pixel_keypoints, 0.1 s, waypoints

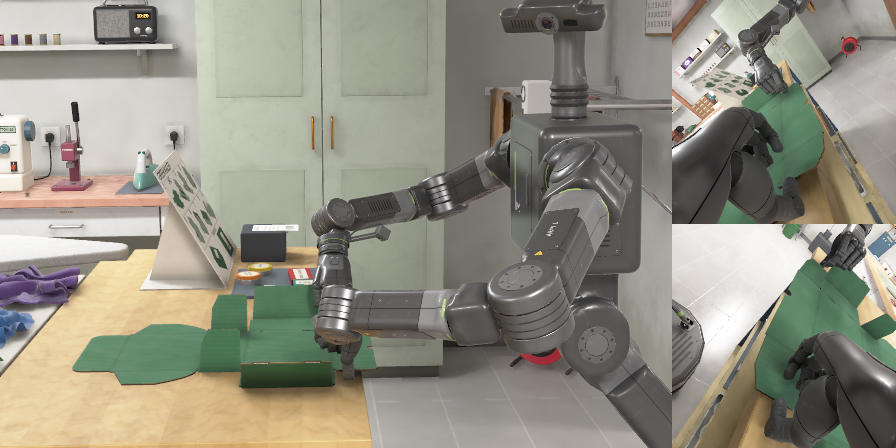R 11 197 2100, 0 99 13, 2 13 -99, 14, tips 18 24 107, 18 63 106, 6 43 71, -10 40 63, -21 39 57. L 19 230 1761, -1 82 58, 3 58 -82, 19, tips 18 -22 108, 17 -68 108, 6 -43 74, -10 -40 66, -21 -39 60. Base. Camera 581, -1 -98 -19

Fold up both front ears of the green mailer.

R504560499505648497506653500t500502500i499505501m500500503r500500503l500500503 L511602503511682516510661509t499490496i500500500m500500500r500500500l500500500 B500500500
